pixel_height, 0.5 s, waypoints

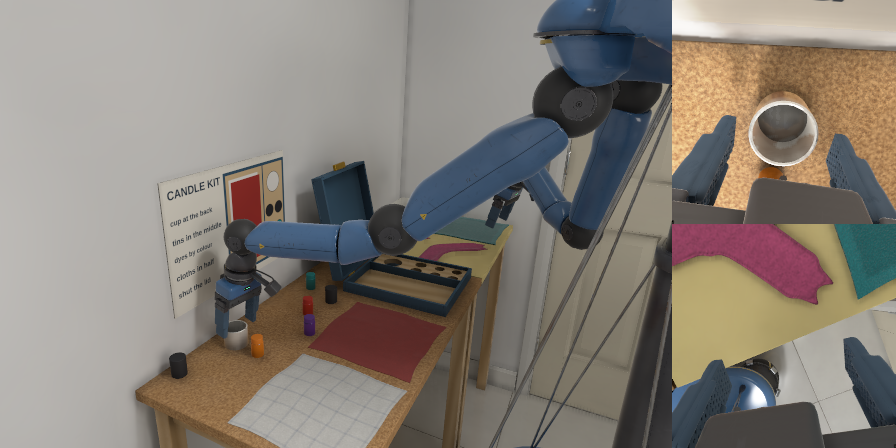R 535 492 1470, -19 97 17, 67 0 75, 94. L -226 567 942, -14 98 11, 60 0 80, 76. Base. Camera 626, 0 33 94, 100 0 0

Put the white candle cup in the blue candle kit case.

R496219133 L235327045500500500473
